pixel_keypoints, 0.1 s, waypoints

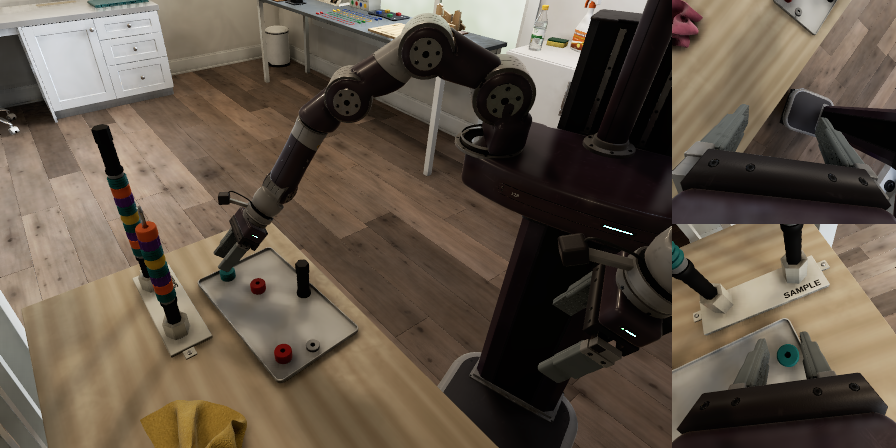R -267 82 1059, -63 75 21, -39 -54 74, 45. L 277 136 547, -28 57 77, 47 -62 63, 94. Base. Camera 763, 0 -80 -60

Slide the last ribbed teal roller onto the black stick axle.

R418500506 L802598500730614500716721500 B501500500
